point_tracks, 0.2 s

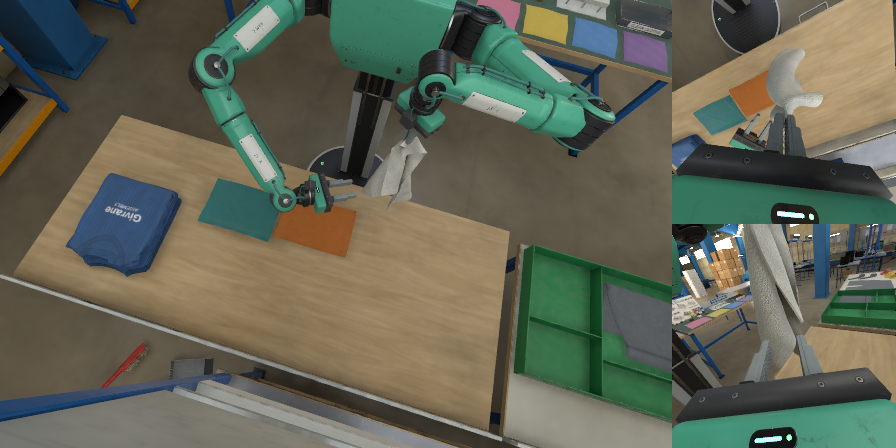R 43 -107 1052, 95 -16 28, 26 90 -34, 35. L 185 -222 884, -8 37 92, 63 74 -25, 4. Base. Camera 2123, 8 -37 -93
0: (311.3, 193.4, 1.019)
1: (346.7, 180.2, 1.062)
2: (351.6, 195.8, 1.043)
10: (421.5, 104.2, 0.773)
11: (410.2, 139.6, 0.881)
12: (404.0, 133.4, 0.887)
base: (0.000, 0.000, 0.000)

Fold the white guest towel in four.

0: (322.0, 202.4, 1.009)
1: (355.1, 185.6, 1.056)
2: (362.2, 200.4, 1.035)
10: (421.6, 104.1, 0.772)
11: (409.8, 139.1, 0.881)
12: (404.5, 133.8, 0.886)
